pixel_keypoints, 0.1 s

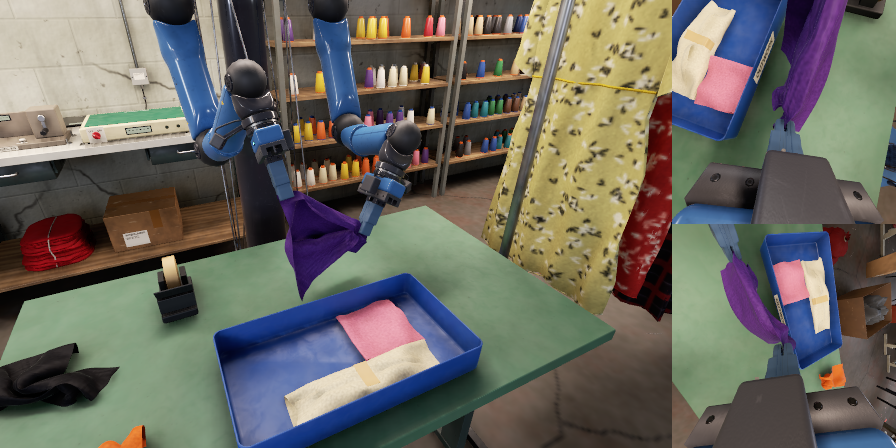R -99 -60 720, 31 95 10, 29 0 -96, 2. L 63 11 840, -40 92 6, -57 -29 77, 3. Base. Camera 548, -1 -87 -49

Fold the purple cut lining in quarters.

R427346485448437480450433472 L547436499519504489527510484 B500500500
